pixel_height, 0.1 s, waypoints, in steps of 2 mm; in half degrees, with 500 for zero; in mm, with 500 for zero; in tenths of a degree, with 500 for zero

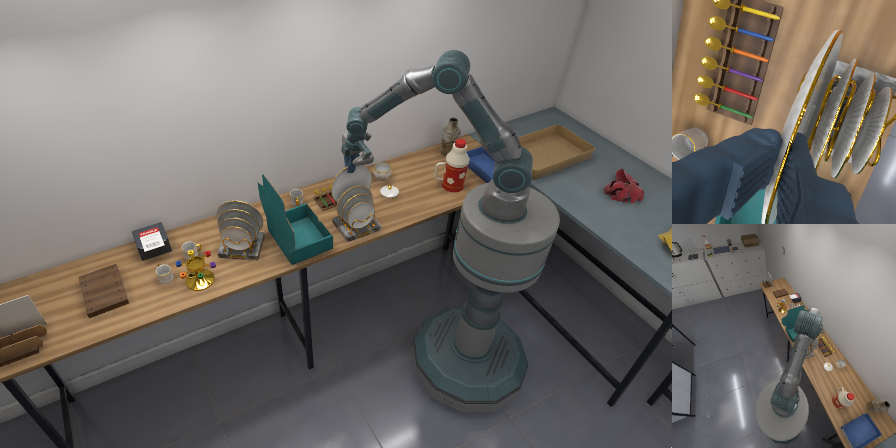R 47 1218 1633, -9 98 18, 44 20 -87, 4. Base. Camera 2283, -1 68 73, 100 1 0

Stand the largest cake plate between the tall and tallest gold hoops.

R350176513494500497496 B500500500
